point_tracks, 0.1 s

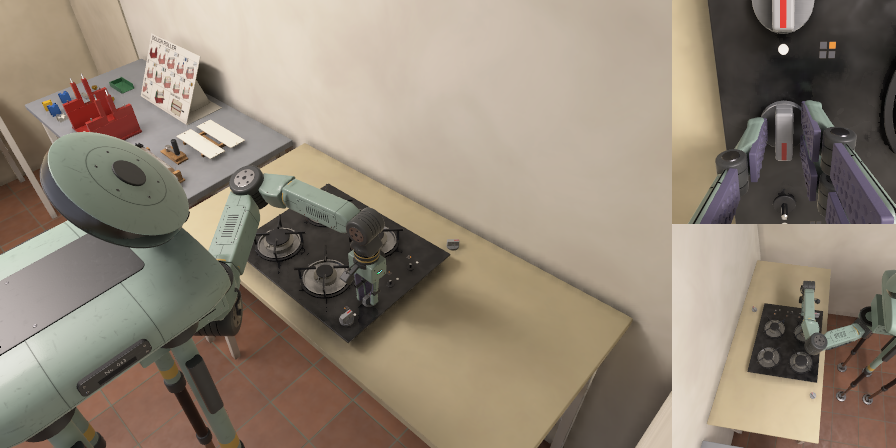R 87 187 1397, 8 74 67, -68 -45 58, 25. Base. Camera 1972, -8 -74 -66
0: (366.3, 262.5, 1.317)
1: (374.1, 298.3, 1.384)
2: (362.0, 289.4, 1.410)
base: (0.000, 0.000, 0.000)

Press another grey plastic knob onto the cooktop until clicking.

0: (366.3, 261.6, 1.315)
1: (374.0, 297.4, 1.382)
2: (361.9, 288.5, 1.408)
